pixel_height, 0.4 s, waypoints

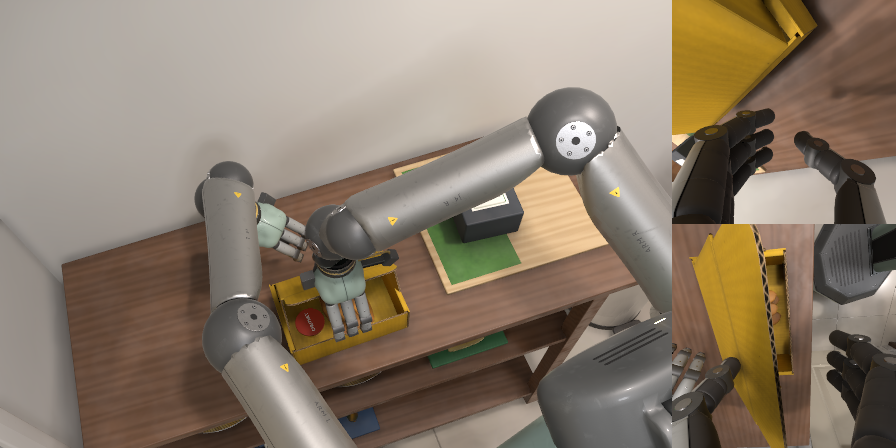R -54 1034 467, -1 100 0, 32 0 -95, 90, tips 0 -55 145, 23 53 146, 0 52 147, -23 53 146. L -155 1129 636, 41 90 13, -83 31 47, 20, tips 0 20 145, 23 -18 147, 0 -18 147, -23 -18 147. Base. Camera 1226, -5 86 51, 100 6 0

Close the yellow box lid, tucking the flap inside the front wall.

R346327141500500500499t500501500i500499500m500500500r500500500 L290242098t500500500i500500500m500501500r500500500 B500500500
